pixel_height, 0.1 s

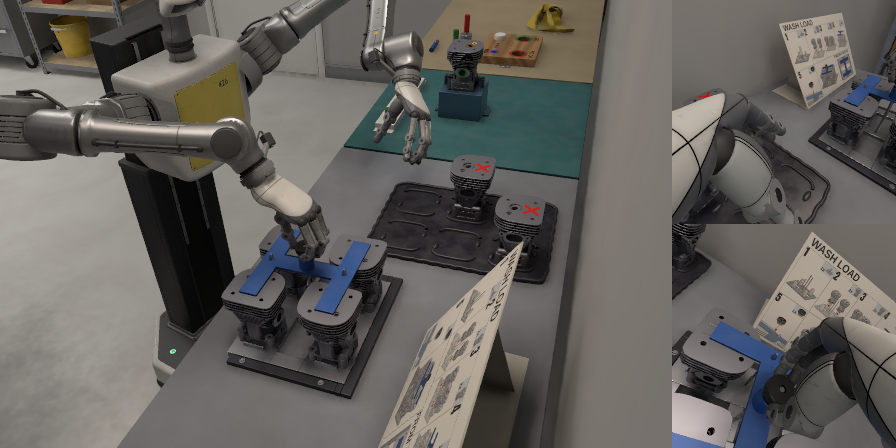R -106 693 875, 0 100 0, 86 0 -51, 30, tips 15 31 134, 25 77 135, 7 77 135, -11 71 131. L 83 681 1200, -46 82 -34, -59 0 81, 104, tips 9 10 133, 24 -110 136, 6 -112 136, -11 -112 132. Base. Camera 885, -4 59 80, 100 6 0

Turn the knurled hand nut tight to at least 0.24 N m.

R302244192500525500484t503532488i498480494m499491497r500502500 Lt499501499i500498500m500500500r500500500 B500500500
